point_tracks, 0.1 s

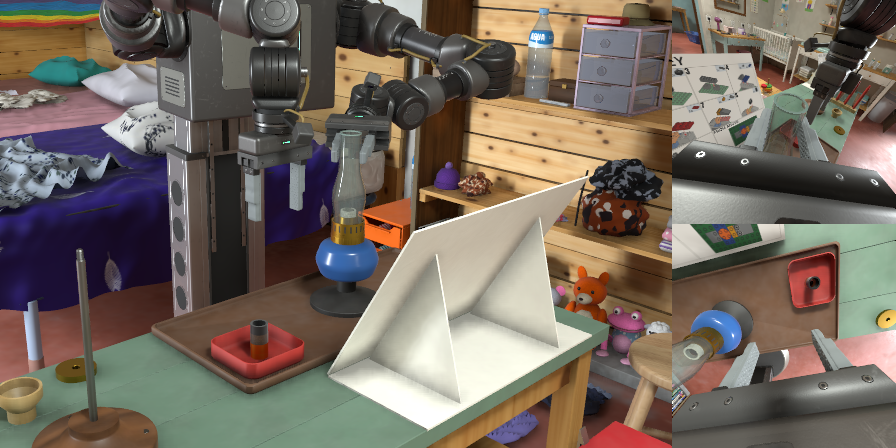R -93 -26 1262, -2 95 32, -70 21 -68, 74. L 22 -115 1349, -18 49 -85, -98 -7 16, 36. Camera 592, 2 -95 -32
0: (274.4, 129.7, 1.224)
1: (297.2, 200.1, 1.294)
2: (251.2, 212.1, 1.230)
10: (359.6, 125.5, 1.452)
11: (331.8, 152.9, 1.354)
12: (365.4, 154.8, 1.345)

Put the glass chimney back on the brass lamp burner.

0: (274.5, 129.7, 1.224)
1: (297.3, 200.1, 1.294)
2: (251.3, 212.1, 1.230)
10: (359.7, 125.3, 1.451)
11: (334.2, 153.1, 1.353)
12: (363.1, 154.9, 1.345)
